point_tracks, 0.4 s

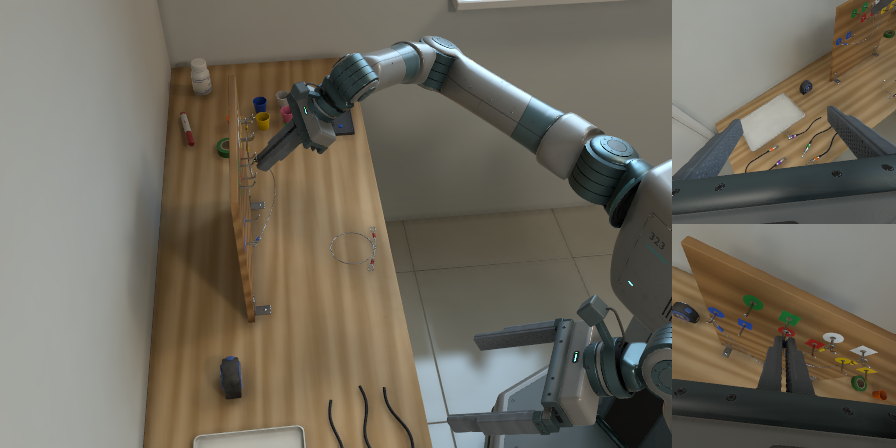R -143 -123 1416, -68 54 50, -29 -82 49, 6. L 182 208 950, -76 21 61, 38 -63 68, 128. Base. Camera 1289, 0 -67 -74
0: (302.7, 123.8, 1.356)
1: (264.5, 165.8, 1.410)
2: (261.3, 155.5, 1.422)
10: (558.0, 371.8, 0.876)
11: (485.0, 338.4, 1.000)
12: (457.5, 425.1, 0.899)
base: (0.000, 0.000, 0.000)

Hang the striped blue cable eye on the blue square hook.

0: (318.3, 141.4, 1.375)
1: (277.3, 181.8, 1.420)
2: (275.2, 174.5, 1.432)
10: (557.9, 372.1, 0.876)
11: (484.9, 338.6, 1.000)
12: (457.4, 425.4, 0.899)
